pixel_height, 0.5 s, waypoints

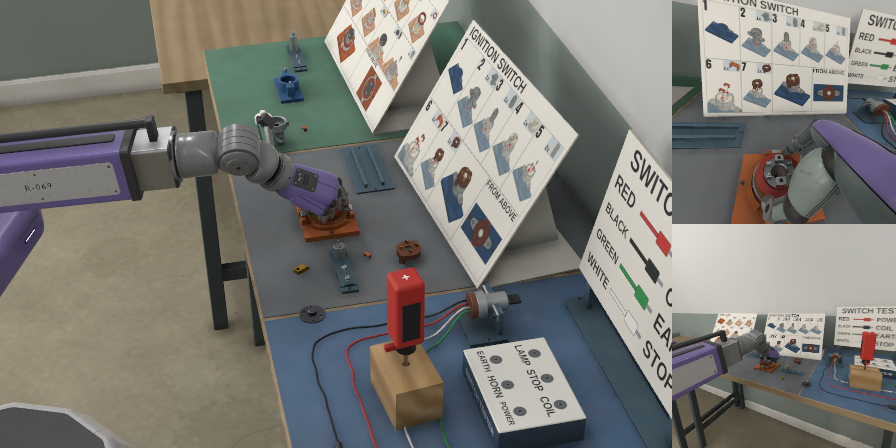R -51 1116 1608, 12 87 48, 97 1 -25, 32, tips 15 10 122, 15 82 123, 7 33 72, -8 29 67, -17 31 59. Base. Camera 1153, -2 58 81, 100 3 0

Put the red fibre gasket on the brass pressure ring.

R325204037500500500504t500497500i500503500m500500501r500500500 B500500500
